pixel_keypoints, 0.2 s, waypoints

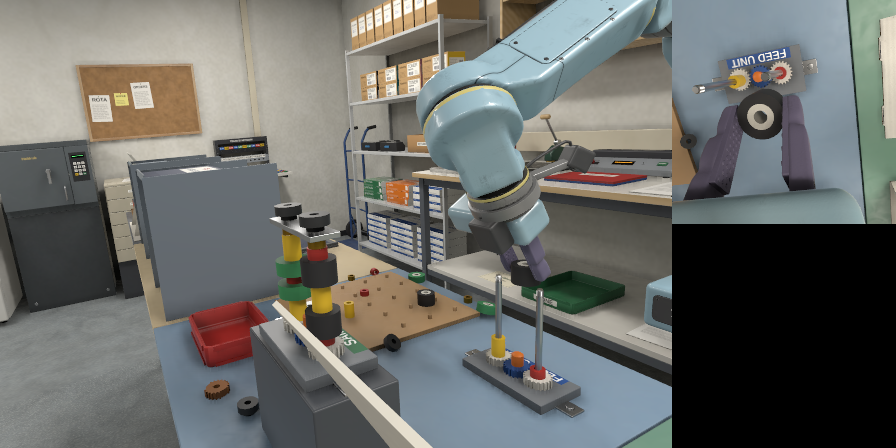R 221 49 497, 51 76 39, 45 15 -88, 30. Camera 344, -8 -97 -22

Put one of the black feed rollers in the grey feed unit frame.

R668438515698562488714569542
